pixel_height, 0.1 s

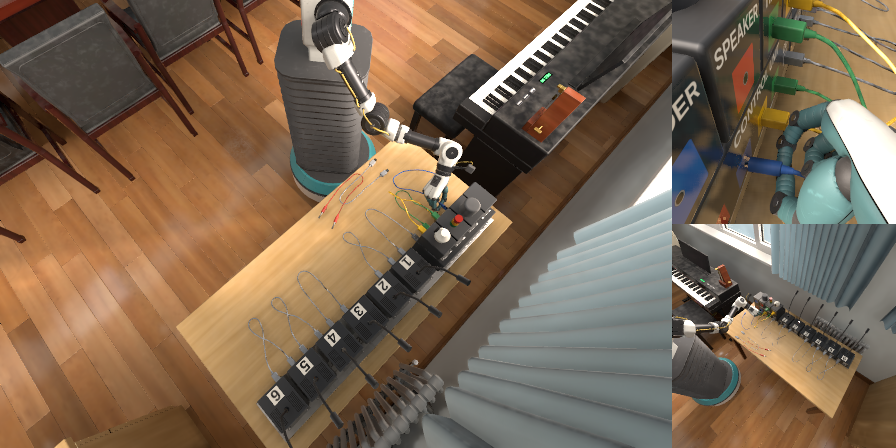R 408 1170 502, 32 85 -41, -78 -1 -62, 0, tips 16 37 105, 23 52 105, 7 44 65, -10 41 58, -21 41 52. Base. Camera 1199, 0 94 35, 100 0 0

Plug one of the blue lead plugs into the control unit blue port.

R442208036500501499500t503508496i499493497m500500499r500500499l500501498 B500500500
